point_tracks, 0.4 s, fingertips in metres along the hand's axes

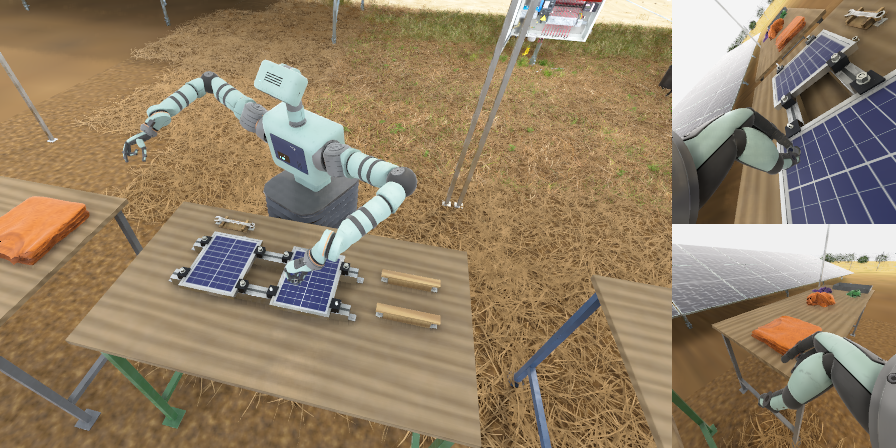R -807 -260 1350, 6 100 0, -99 6 -9, 35, tips 13 7 105, 13 71 105, 5 36 62. L -124 175 1041, -8 71 70, 99 0 10, 2, tips 14 -29 104, 14 -50 105, 6 -38 52. Base. Camera 966, 3 -72 -70
0: (132.5, 128.6, 1.350)
1: (141.3, 158.1, 1.352)
2: (127.1, 158.7, 1.347)
3 thumb: (0.013, 0.007, 0.105)
4 index: (0.013, 0.071, 0.105)
5 middle: (0.005, 0.036, 0.062)
10: (294.7, 254.4, 0.957)
11: (298.6, 279.5, 1.042)
12: (291.4, 279.6, 1.040)
13 thumb: (0.014, -0.029, 0.104)
14 index: (0.014, -0.050, 0.105)
15 middle: (0.006, -0.038, 0.052)
base: (0.000, 0.000, 0.000)

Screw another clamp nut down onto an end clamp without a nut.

0: (132.8, 128.3, 1.350)
1: (141.6, 157.8, 1.353)
2: (127.3, 158.4, 1.348)
4 index: (0.013, 0.072, 0.105)
5 middle: (0.005, 0.037, 0.062)
10: (295.3, 253.8, 0.958)
11: (298.6, 279.0, 1.042)
12: (292.1, 279.1, 1.040)
13 thumb: (0.014, -0.039, 0.101)
14 index: (0.015, -0.040, 0.102)
15 middle: (0.006, -0.037, 0.053)
base: (0.036, -0.036, -0.047)
